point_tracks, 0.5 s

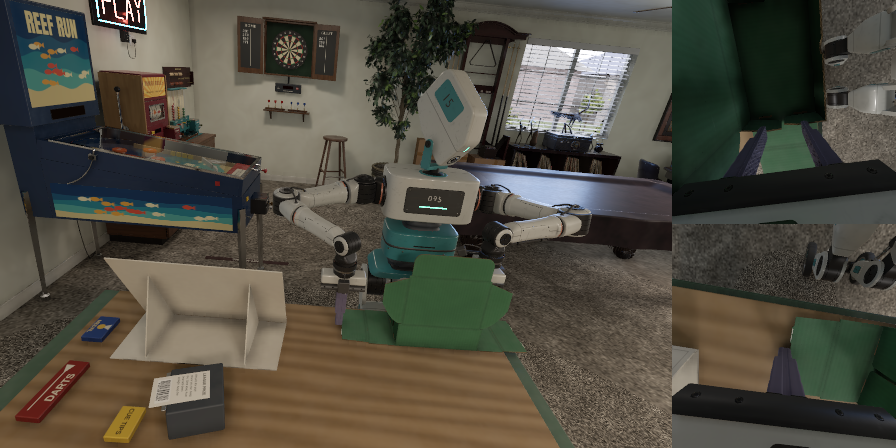R 9 293 1137, -9 92 38, 100 8 5, 0. L 425 267 1128, -9 92 38, -3 -38 92, 64. Base. Camera 1548, 9 -92 -38
0: (341.5, 285.0, 1.092)
1: (334.5, 318.3, 1.137)
2: (341.0, 318.7, 1.138)
10: (484.2, 276.5, 1.082)
11: (469.7, 302.7, 1.166)
12: (480.0, 319.2, 1.089)
base: (0.000, 0.000, 0.000)

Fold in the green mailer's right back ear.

0: (335.0, 279.7, 1.084)
1: (338.1, 313.6, 1.130)
2: (344.6, 312.7, 1.129)
10: (483.8, 278.5, 1.085)
11: (469.4, 304.5, 1.169)
12: (479.8, 321.2, 1.091)
